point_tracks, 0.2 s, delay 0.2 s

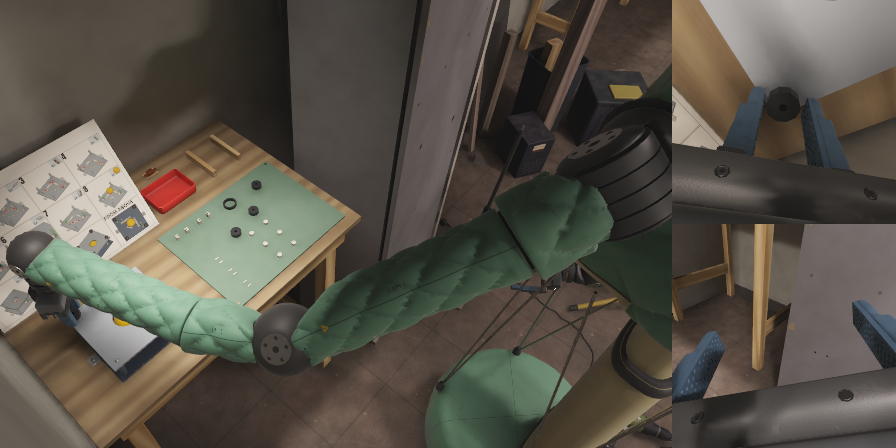R 513 122 1576, -98 -6 20, 12 -94 32, 110. L -557 188 1164, -4 63 77, 15 77 -62, 33. Base. Camera 1983, 3 -63 -78
0: (559.0, 268.8, 1.552)
1: (514.1, 287.9, 1.555)
2: (514.8, 244.0, 1.596)
10: (50.5, 280.5, 1.072)
11: (69.2, 322.9, 1.148)
12: (72.8, 301.1, 1.181)
base: (0.000, 0.000, 0.000)

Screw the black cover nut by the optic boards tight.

0: (559.0, 268.8, 1.552)
1: (514.1, 287.9, 1.555)
2: (514.9, 244.0, 1.596)
10: (50.4, 280.9, 1.073)
11: (80.6, 317.6, 1.158)
12: (62.1, 306.7, 1.173)
